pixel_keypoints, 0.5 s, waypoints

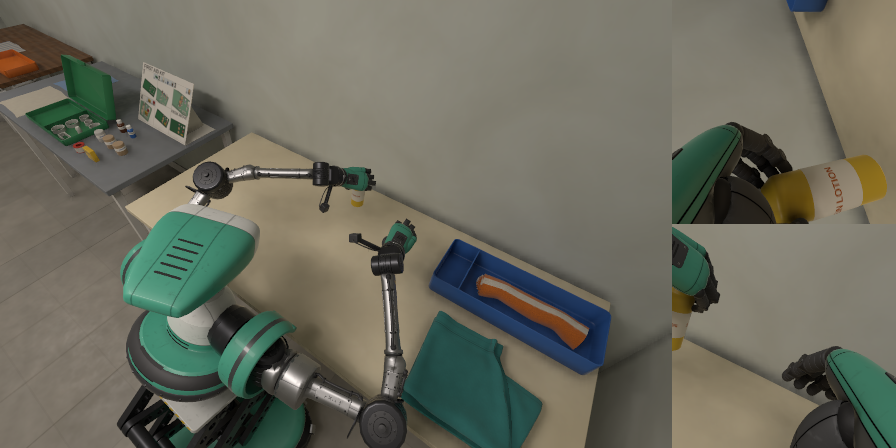R 168 48 985, 1 23 97, 54 -82 19, 91, tips 15 -6 124, 21 100 126, 4 100 125, -13 100 122, -28 98 106. L 81 -142 1159, 13 -11 98, -98 -14 11, 42, tips 15 -19 124, 21 -76 125, 4 -77 125, -12 -70 122, -28 -73 109. Base. Camera 1761, 1 -68 -74

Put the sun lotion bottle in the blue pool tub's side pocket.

R561510500546543501562502499t500500500i500500500m500499500r500500500l500501500 L527450478522448479535450481t500484497i500509498m499507499r500500500l500500500 B500500500
